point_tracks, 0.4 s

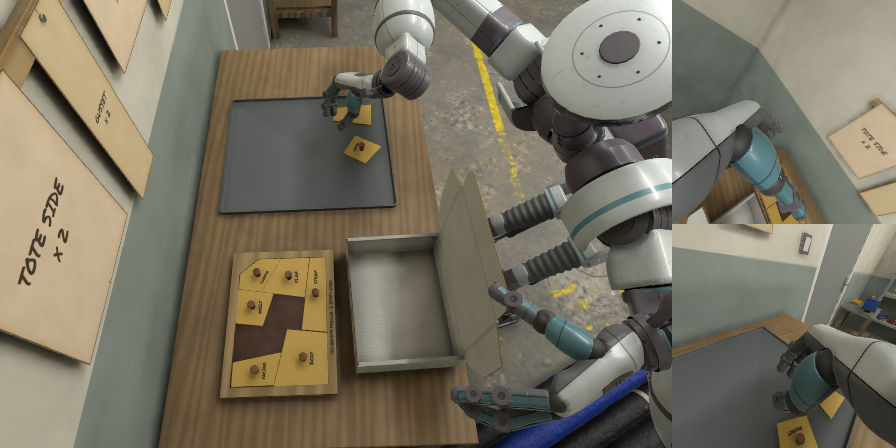R 1 -284 1119, -35 57 74, -51 -78 36, 35, tips 21 30 153, 34 85 155, 9 86 155. L 190 154 542, -82 -23 52, 43 -85 30, 119, tips 21 14 152, 30 -130 154, 6 -130 154. Base. Camera 1834, -1 -49 -87
0: (352.7, 78.9, 1.030)
1: (340.8, 123.3, 1.109)
2: (330.3, 109.2, 1.129)
3: (0.021, 0.030, 0.153)
4: (0.034, 0.085, 0.155)
5: (0.009, 0.086, 0.155)
10: (589.1, 382.4, 0.479)
11: (499.8, 294.0, 0.563)
12: (465.0, 395.5, 0.520)
13: (0.021, 0.014, 0.152)
14: (0.030, -0.130, 0.154)
15: (0.006, -0.130, 0.154)
base: (0.000, 0.000, 0.000)

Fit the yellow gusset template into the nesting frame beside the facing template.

0: (356.1, 58.4, 1.082)
1: (354.5, 101.4, 1.171)
2: (344.4, 89.1, 1.193)
4: (0.034, 0.086, 0.155)
10: (588.9, 382.1, 0.479)
11: (499.4, 293.9, 0.563)
12: (464.8, 395.4, 0.521)
13: (0.021, 0.013, 0.152)
